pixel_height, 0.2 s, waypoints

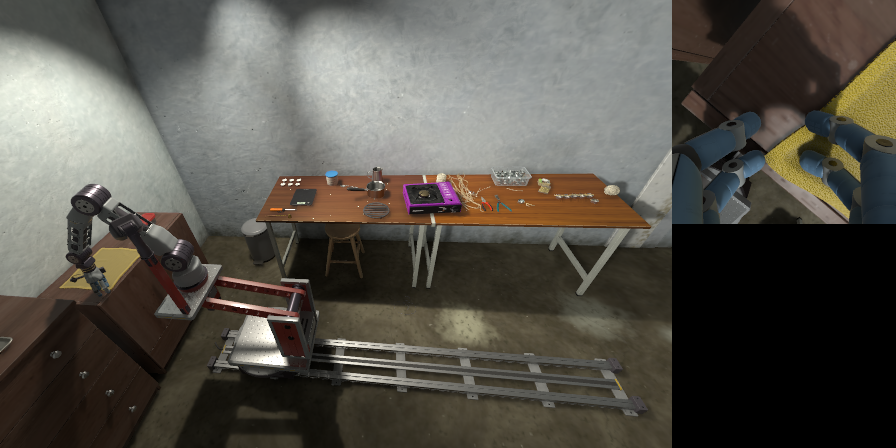R -1358 1147 988, -8 99 -6, -62 0 79, 35, tips 19 -26 147, 18 25 146, -18 21 144, -18 -25 147. Base. Camera 1213, -5 63 78, 100 8 0

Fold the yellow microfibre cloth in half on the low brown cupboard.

R103289064500500500499t500502500i500500500m500505503r500501500 B500500500
